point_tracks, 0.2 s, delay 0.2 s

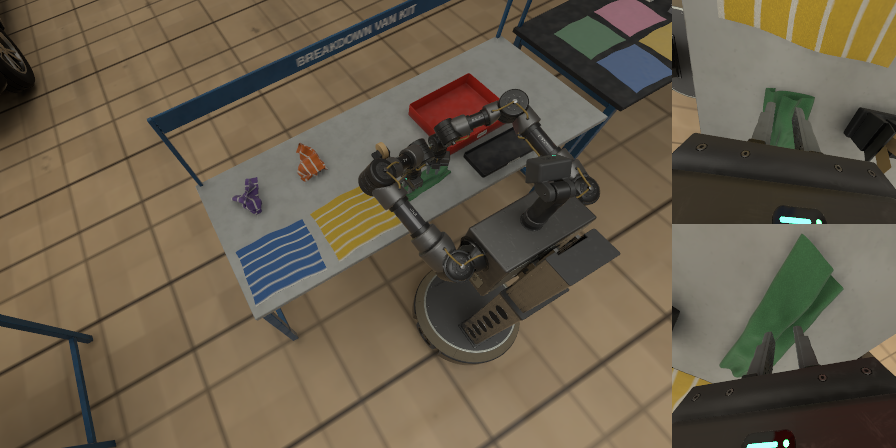R 434 -238 1589, 9 45 89, 99 6 -13, 27. L 312 -157 1542, 6 40 91, -51 -78 37, 25. Base. Camera 1407, -9 -45 -89
0: (435.7, 153.7, 1.483)
1: (425.9, 170.1, 1.593)
2: (436.6, 170.5, 1.586)
10: (410.2, 172.5, 1.432)
11: (403.4, 183.3, 1.550)
12: (409.4, 190.9, 1.533)
base: (0.000, 0.000, 0.000)

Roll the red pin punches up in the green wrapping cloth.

0: (439.3, 154.4, 1.479)
1: (429.7, 169.7, 1.591)
2: (440.0, 172.5, 1.579)
10: (414.2, 172.0, 1.440)
11: (407.5, 183.6, 1.557)
12: (413.7, 190.9, 1.539)
